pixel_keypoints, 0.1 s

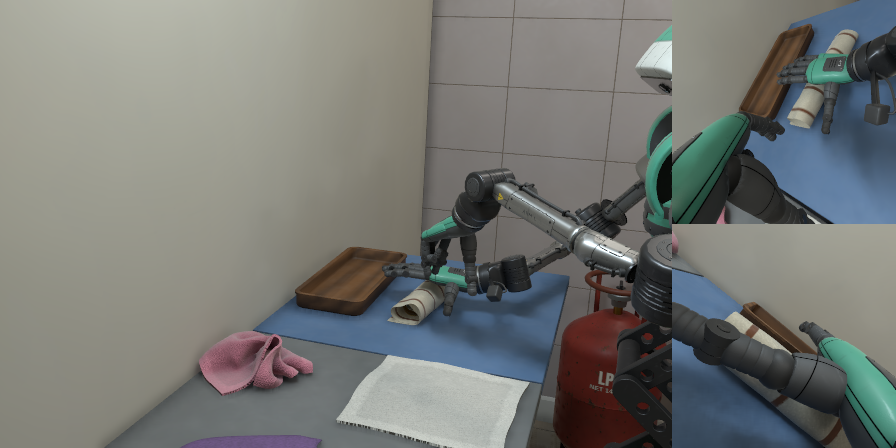R 175 180 1567, -55 73 41, -77 -63 8, 96, tips 123 8 35, 26 143 97, 4 153 102, -18 145 98, -40 122 86. L 207 98 1316, -1 96 27, 48 24 -85, 96, tips 15 12 123, 23 -106 124, 7 -106 125, -10 -40 66, -21 -39 59. Base. Camera 584, 2 -96 -26

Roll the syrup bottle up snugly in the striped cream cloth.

R625558492613645491570594492t500500500i500500500m500499501r500500500l501500500 L617484500t500500500i500500500m500500500r500500500l500500500 B500500500
